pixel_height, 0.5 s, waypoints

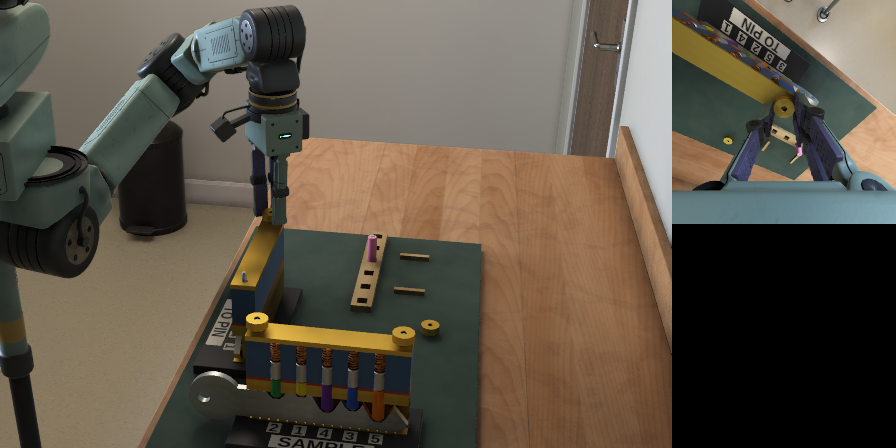R -77 578 1233, 0 100 0, -42 0 91, 24. Base. Camera 744, 1 44 90, 100 -2 0

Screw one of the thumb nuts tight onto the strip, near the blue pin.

R272208165500621500493 B500500500
